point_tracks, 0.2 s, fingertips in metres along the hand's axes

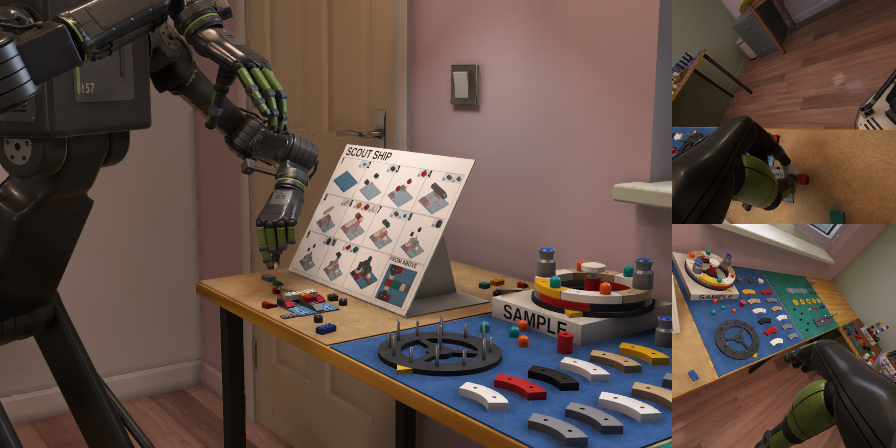R -132 -148 1250, 0 98 17, 91 7 -41, 96, tips 15 -12 123, 21 106 124, 4 106 125, -13 107 122, -28 104 102. L -121 70 1641, 1 98 19, 33 -18 93, 3, tips 15 -35 123, 16 -61 125, 7 -45 62, -10 -42 56, -22 -41 51. Base. Camera 416, -1 -98 -17
0: (242.7, 37.2, 1.229)
1: (210.9, 120.6, 1.274)
2: (279.7, 122.2, 1.226)
3 thumb: (0.015, -0.012, 0.123)
4 index: (0.021, 0.106, 0.124)
5 middle: (0.004, 0.106, 0.125)
6 ring: (-0.013, 0.107, 0.122)
7 little: (-0.028, 0.104, 0.102)
10: (270.1, 197.8, 1.619)
11: (274.3, 258.4, 1.652)
12: (269.5, 261.1, 1.630)
13 thumb: (0.015, -0.035, 0.123)
14 index: (0.016, -0.061, 0.125)
15 middle: (0.007, -0.045, 0.062)
16 ring: (-0.010, -0.042, 0.056)
17 little: (-0.022, -0.041, 0.051)
base: (0.000, 0.000, 0.000)

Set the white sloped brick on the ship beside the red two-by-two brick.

0: (242.7, 37.2, 1.229)
1: (210.8, 120.5, 1.274)
2: (279.6, 122.2, 1.226)
10: (274.4, 196.1, 1.606)
11: (277.7, 257.3, 1.639)
12: (275.3, 259.8, 1.619)
13 thumb: (0.016, -0.045, 0.120)
14 index: (0.018, -0.050, 0.121)
16 ring: (-0.010, -0.041, 0.056)
17 little: (-0.021, -0.040, 0.051)
